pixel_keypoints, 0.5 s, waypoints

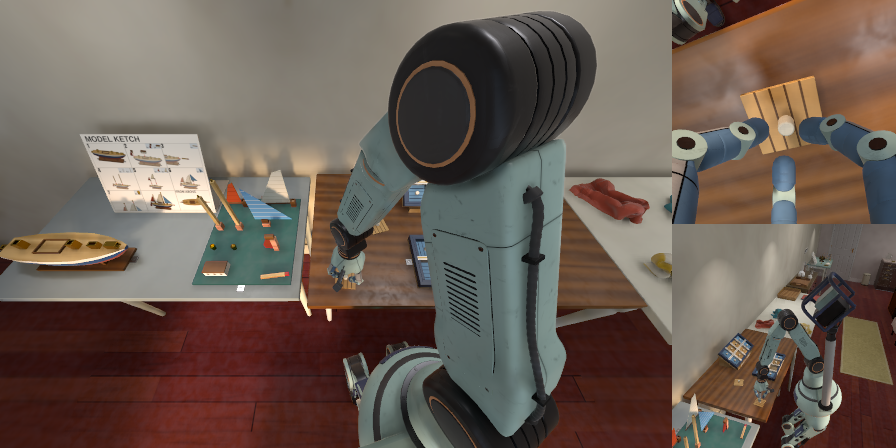R 33 155 702, 0 58 81, -65 -62 44, 26, tips 0 -21 146, 18 10 146, -18 10 146. Base. Camera 713, 0 -58 -82

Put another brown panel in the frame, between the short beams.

R510552542512582542506571532t500509500i494497500m506497500 B500500500
